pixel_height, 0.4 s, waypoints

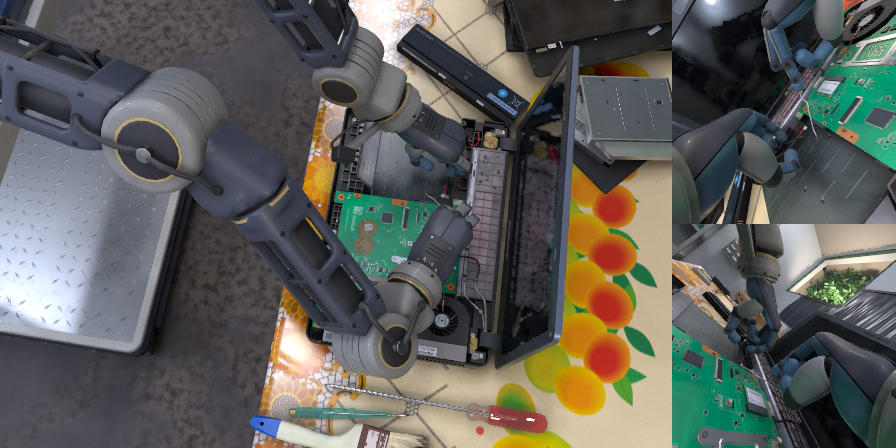R 127 884 324, 37 75 54, 43 -66 62, 0, tips 17 37 67, 14 40 104, 5 36 62, -8 34 56. L 119 916 405, 15 99 -7, -93 17 34, 7, tips 14 -26 91, 15 -53 92, 5 -37 62, -9 -33 55. Camera 936, -2 94 34, 100 2 0

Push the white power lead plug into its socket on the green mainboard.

R452217053t500500500i500500501m500500500r500500500 L442179009502484503501t500500500i500500500m500500501r500500500
